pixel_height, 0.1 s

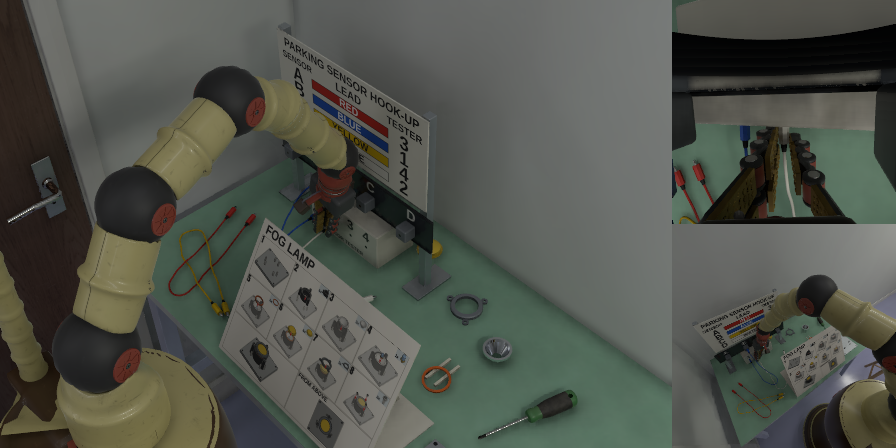R -84 1437 1495, -13 95 29, 63 31 -71, 11. Camera 1496, -3 69 72, 100 4 0

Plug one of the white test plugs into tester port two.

R329223060501500499489
